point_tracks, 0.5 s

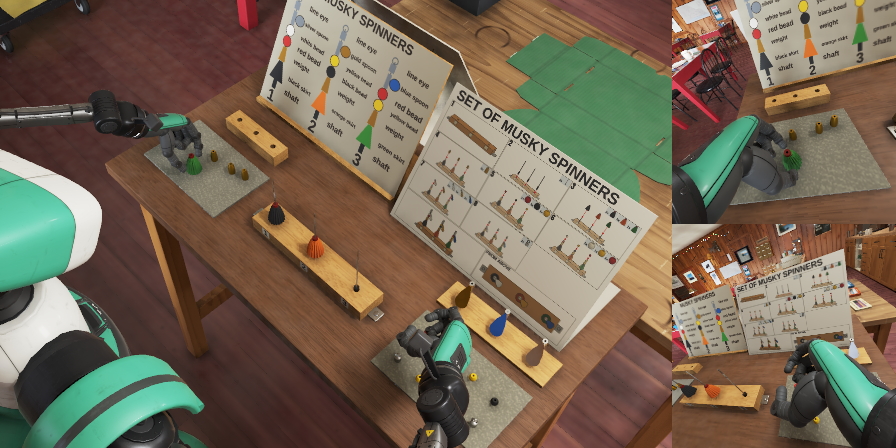R 128 157 1170, -47 -19 86, 81 -46 35, 11, tips 18 28 106, 18 65 107, 6 43 74, -10 40 66, -22 39 60. L -304 -136 1537, 29 72 63, -52 67 -52, 21, tips 15 -22 124, 15 -72 126, 6 -43 74, -10 -40 66, -22 -39 60. Base. Camera 1181, 1 -60 -80
0: (463.3, 346.8, 1.066)
1: (408.4, 326.8, 1.164)
2: (423.6, 316.8, 1.175)
3: (0.018, 0.028, 0.106)
4: (0.018, 0.065, 0.107)
5: (0.006, 0.043, 0.074)
6: (-0.010, 0.040, 0.066)
7: (-0.022, 0.039, 0.060)
10: (163.5, 110.9, 1.461)
11: (182.7, 164.0, 1.527)
12: (195.1, 151.5, 1.548)
13: (0.015, -0.022, 0.124)
14: (0.015, -0.072, 0.126)
15: (0.006, -0.043, 0.074)
16: (-0.010, -0.040, 0.066)
17: (-0.022, -0.039, 0.060)
base: (0.000, 0.000, 0.000)

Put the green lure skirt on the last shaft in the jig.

0: (463.3, 346.8, 1.066)
1: (408.5, 326.8, 1.164)
2: (423.6, 316.8, 1.175)
4: (0.018, 0.064, 0.108)
5: (0.006, 0.043, 0.075)
6: (-0.010, 0.040, 0.067)
7: (-0.021, 0.039, 0.060)
10: (165.5, 114.3, 1.466)
11: (185.2, 166.3, 1.533)
12: (196.1, 155.3, 1.552)
13: (0.015, -0.026, 0.124)
14: (0.015, -0.067, 0.126)
15: (0.006, -0.044, 0.074)
17: (-0.021, -0.039, 0.060)
